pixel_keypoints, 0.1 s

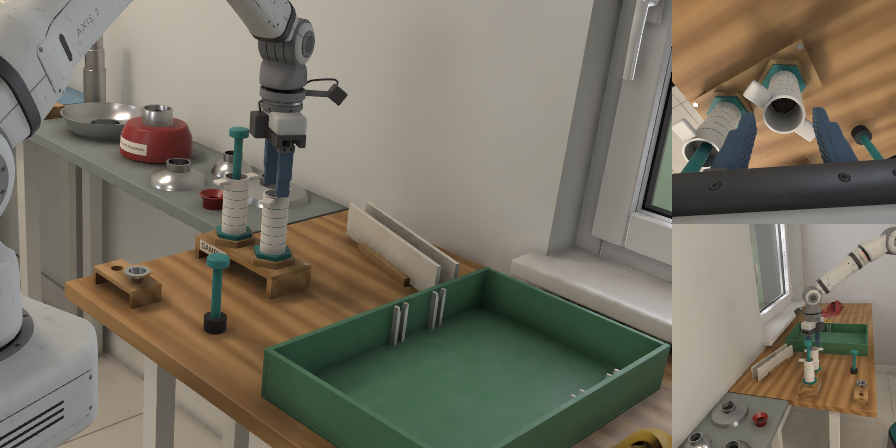R -93 -64 1451, -9 93 36, 36 36 -86, 51. Camera 639, 9 -93 -36

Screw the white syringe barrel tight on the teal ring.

R445334502425435497455455508
